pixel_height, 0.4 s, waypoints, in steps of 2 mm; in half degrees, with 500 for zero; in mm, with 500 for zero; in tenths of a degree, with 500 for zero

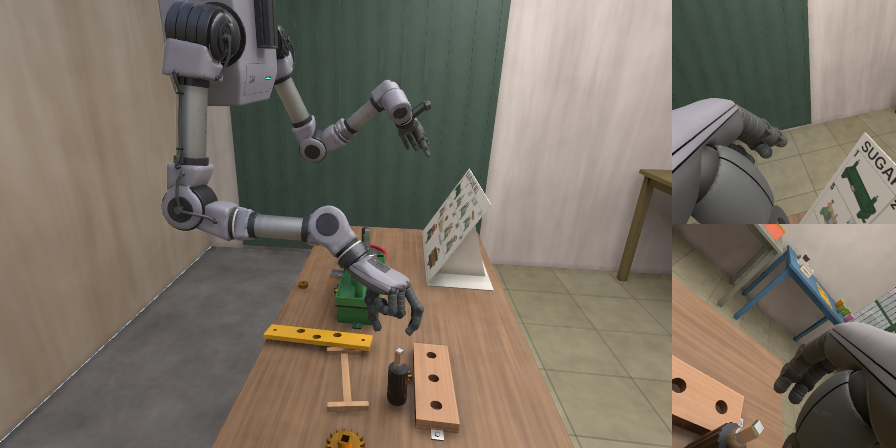R 107 453 642, 10 95 -28, 91 -21 -37, 49, tips 15 15 124, 23 78 125, 5 79 126, -11 40 66, -27 38 59. L 304 258 1373, 50 86 3, -9 9 -99, 96, tips 15 12 123, 26 -105 124, 5 -106 125, -16 -106 122, -40 -102 103. Base. Camera 1429, 0 36 93, 100 0 0

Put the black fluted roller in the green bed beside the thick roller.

R396328480493501498501t500500500i500500500m500500500r500500500l500500500 L425148586500500500500
